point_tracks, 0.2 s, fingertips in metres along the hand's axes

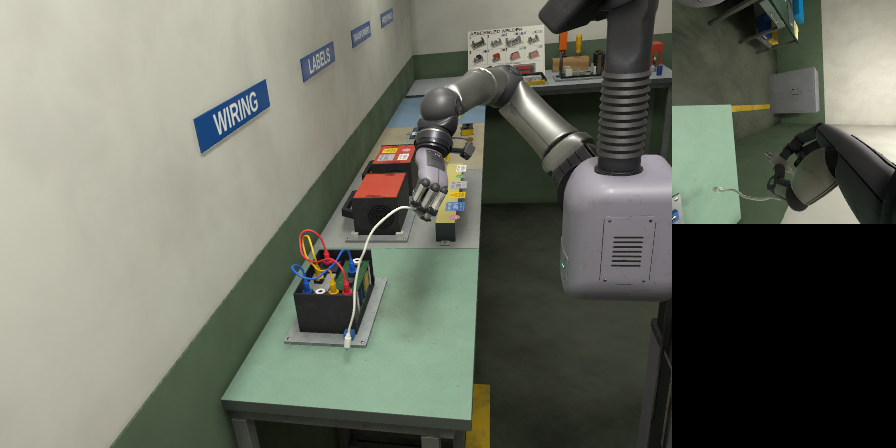R 141 -10 971, -38 87 32, 12 39 -91, 0, tips 14 29 90, 16 46 91, 5 37 53, -9 37 47. Base. Camera 1523, -12 -91 -40
0: (448.4, 153.0, 0.933)
1: (416.0, 214.8, 0.980)
2: (418.9, 219.3, 0.961)
3 thumb: (0.014, 0.029, 0.090)
4 index: (0.016, 0.046, 0.091)
5 middle: (0.005, 0.037, 0.053)
6 ring: (-0.009, 0.037, 0.047)
base: (0.000, 0.000, 0.000)

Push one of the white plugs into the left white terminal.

0: (426.5, 182.8, 0.923)
1: (387.1, 241.5, 0.963)
2: (390.0, 246.3, 0.945)
3 thumb: (0.019, 0.053, 0.073)
4 index: (0.021, 0.024, 0.072)
